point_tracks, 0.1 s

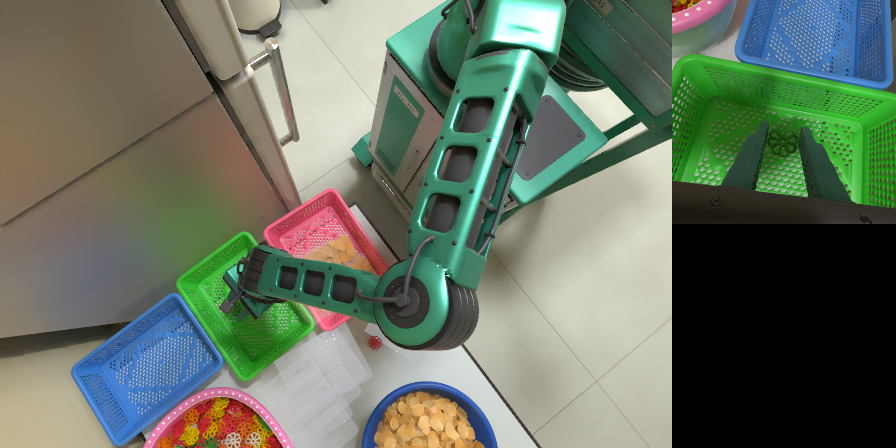R -265 229 963, -42 51 75, -65 -74 14, 38. Camera 1088, 0 -19 -98
0: (245.3, 292.6, 0.873)
1: (241.5, 317.9, 0.959)
2: (228.1, 300.9, 0.967)

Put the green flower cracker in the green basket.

0: (243.9, 293.5, 0.917)
1: (238.7, 317.1, 1.002)
2: (227.0, 301.5, 1.009)
